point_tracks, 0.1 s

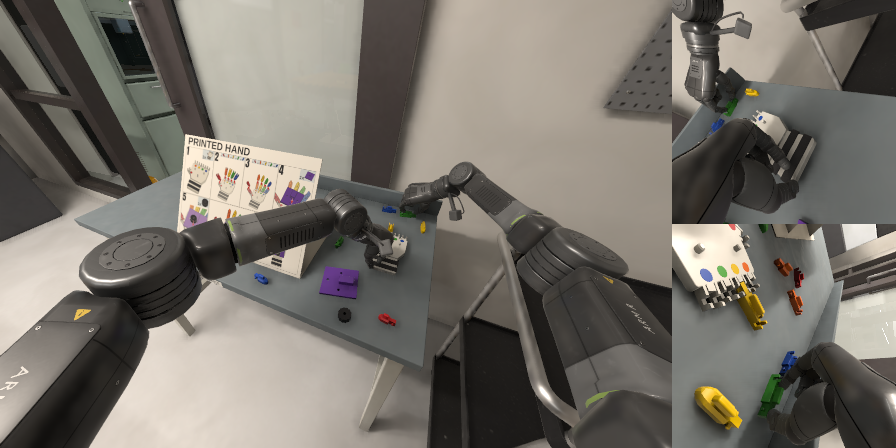R 260 -46 785, 8 40 91, -98 -16 15, 15, tips 15 25 124, 15 67 125, 7 43 73, -10 41 65, -21 39 59. L 104 100 594, -2 78 63, -81 35 -46, 5, tips 15 -32 125, 15 -62 125, 6 -44 74, -10 -40 66, -21 -40 60. Base. Head -14 32. Camera 471, 3 -78 -62
0: (418.0, 191.9, 0.675)
1: (414.2, 210.6, 0.782)
2: (404.1, 209.2, 0.787)
3: (0.015, 0.025, 0.124)
4: (0.015, 0.067, 0.125)
5: (0.007, 0.043, 0.073)
6: (-0.010, 0.041, 0.065)
7: (-0.021, 0.039, 0.059)
10: (381.2, 225.7, 0.519)
11: (370.8, 262.7, 0.588)
12: (377.8, 258.7, 0.600)
13: (0.015, -0.032, 0.125)
14: (0.015, -0.062, 0.125)
15: (0.006, -0.044, 0.074)
16: (-0.010, -0.040, 0.066)
17: (-0.021, -0.040, 0.060)
base: (0.000, 0.000, 0.000)
head: (-0.240, 0.551)

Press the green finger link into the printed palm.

0: (418.6, 190.3, 0.671)
1: (412.6, 209.1, 0.779)
2: (406.7, 208.2, 0.782)
3: (0.016, 0.037, 0.121)
4: (0.016, 0.057, 0.123)
5: (0.007, 0.043, 0.070)
6: (-0.010, 0.041, 0.062)
7: (-0.021, 0.040, 0.056)
10: (381.0, 227.3, 0.522)
11: (370.2, 264.2, 0.590)
12: (377.5, 260.0, 0.602)
13: (0.016, -0.032, 0.125)
14: (0.014, -0.064, 0.126)
15: (0.006, -0.043, 0.074)
